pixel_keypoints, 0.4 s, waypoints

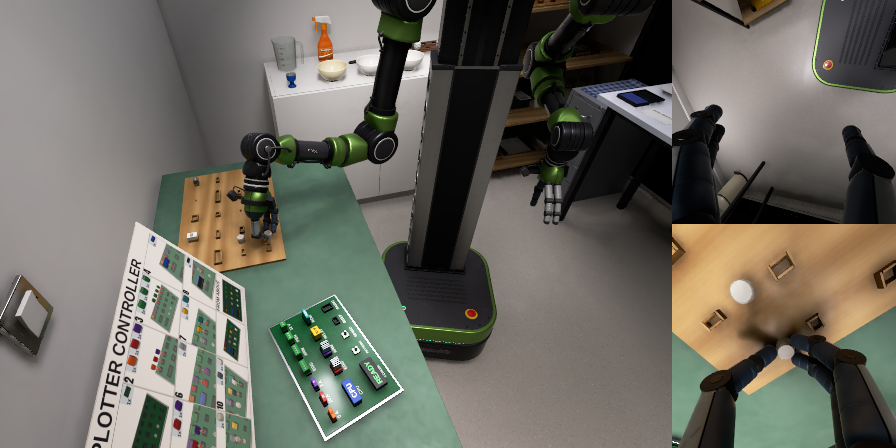R -186 21 1025, 7 67 74, 28 -72 63, 14, tips 0 -16 145, 12 15 146, -12 15 147. L 601 -41 1111, -1 93 38, 15 -37 92, 126, tips 0 75 145, 12 -74 147, -12 -74 147. Base. Camera 1594, -4 -72 -69

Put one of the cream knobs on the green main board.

R421463501429515506432507497t500526486i500480491m500479491 L713418500 B500500500
